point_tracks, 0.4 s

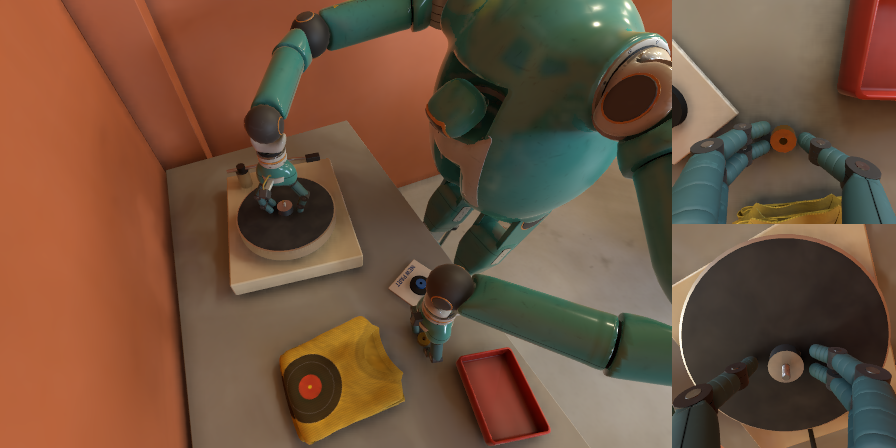R -126 -44 806, 5 62 78, -99 -10 13, 56, tips 0 -37 146, 12 36 147, -12 36 147. L 189 244 698, 4 62 78, 13 77 -62, 29, tips 0 24 145, 12 -23 146, -12 -23 146. Base. Camera 1447, -5 -63 -78
0: (274.7, 168.6, 0.712)
1: (298.8, 206.5, 0.801)
2: (269.2, 203.7, 0.811)
3: (0.000, -0.037, 0.146)
4: (0.012, 0.036, 0.147)
5: (-0.012, 0.036, 0.147)
10: (434.4, 315.0, 0.604)
11: (427.0, 349.3, 0.683)
12: (420.0, 326.4, 0.714)
13: (0.000, 0.024, 0.145)
14: (0.012, -0.023, 0.146)
15: (-0.012, -0.023, 0.146)
base: (0.000, 0.000, 0.000)

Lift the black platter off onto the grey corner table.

0: (274.7, 168.7, 0.712)
1: (296.3, 206.4, 0.802)
2: (271.7, 204.0, 0.810)
3: (0.000, -0.030, 0.146)
4: (0.012, 0.028, 0.147)
5: (-0.012, 0.028, 0.147)
10: (434.4, 315.2, 0.605)
11: (427.5, 351.3, 0.681)
12: (419.5, 324.8, 0.716)
13: (0.000, 0.030, 0.146)
14: (0.012, -0.025, 0.146)
15: (-0.012, -0.025, 0.147)
